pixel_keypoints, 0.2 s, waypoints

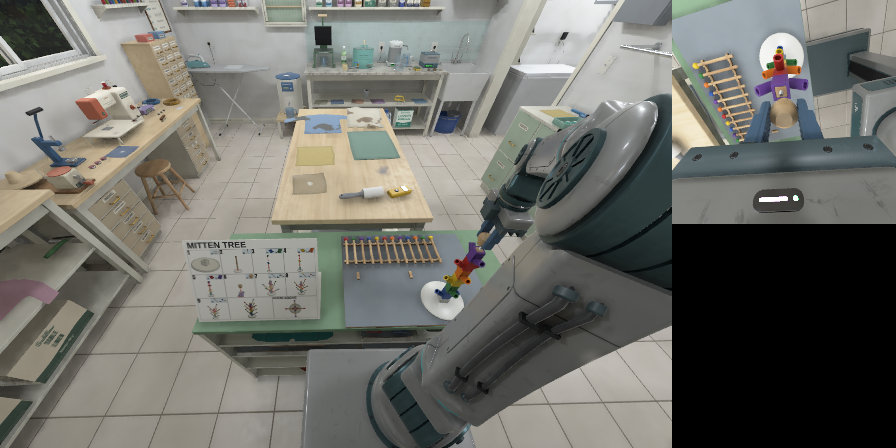R 382 39 573, -1 70 71, -12 71 -70, 31. Base. Camera 1604, 0 -69 -72

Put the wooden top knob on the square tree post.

R675473505647521487651529524 B500500500
